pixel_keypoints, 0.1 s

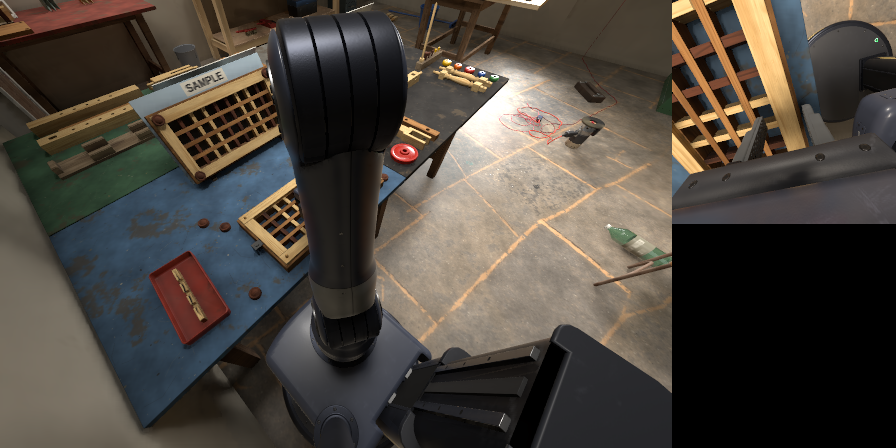R -55 -3 711, 1 57 82, 74 55 -38, 50. Base. Head -46 56. Camera 664, 0 -56 -83

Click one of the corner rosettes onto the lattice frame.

R462475463459504468476525467 B500500500
